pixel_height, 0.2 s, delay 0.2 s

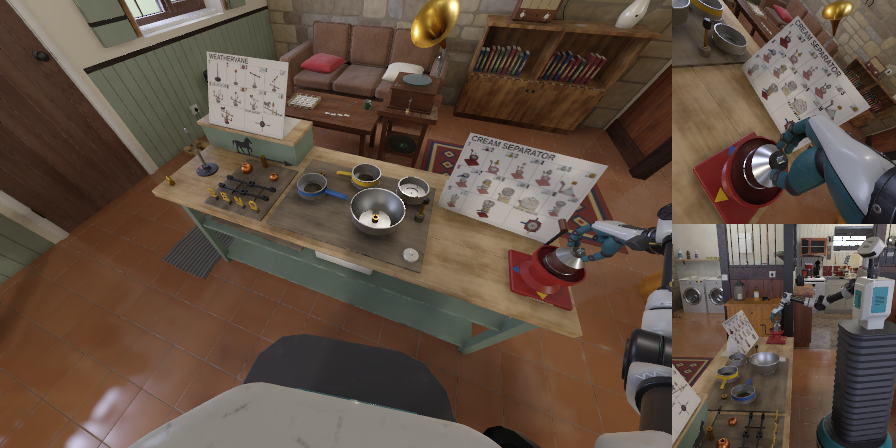R 676 547 333, 0 100 0, -1 0 100, 31, tips 15 24 125, 24 69 125, 6 70 125, -10 43 56, -22 42 51. Base. Camera 733, -1 79 62, 100 1 0

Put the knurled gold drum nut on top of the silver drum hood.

R573237218500497500516t500492500i500508500m500507501r500498505l500497506
